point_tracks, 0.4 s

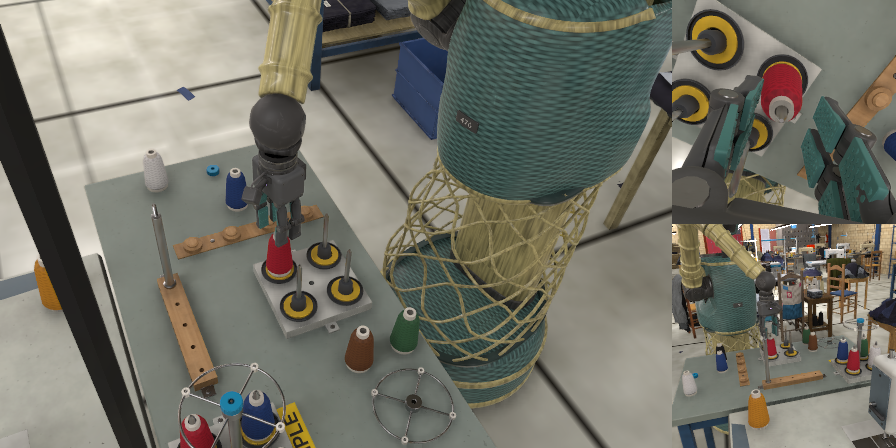R -104 1 1149, -6 69 72, -64 -58 51, 45. Base. Camera 980, 6 -70 -71
0: (277.2, 173.8, 1.063)
1: (288.3, 234.0, 1.132)
2: (267.0, 213.2, 1.165)
base: (0.000, 0.000, 0.000)

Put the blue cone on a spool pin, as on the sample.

0: (261.8, 136.2, 1.080)
1: (273.6, 197.8, 1.149)
2: (253.1, 178.2, 1.182)
